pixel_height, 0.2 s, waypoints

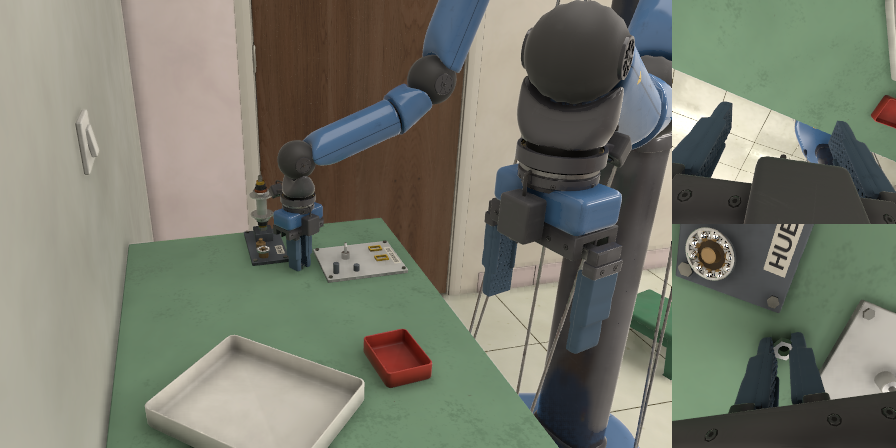R -77 616 1158, 0 100 0, 70 0 71, 16. L 181 304 485, 0 100 0, -48 0 88, 94. Base. Camera 631, 0 42 91, 100 0 0

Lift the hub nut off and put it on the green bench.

R299261013500500499484 L536305327 B500500500
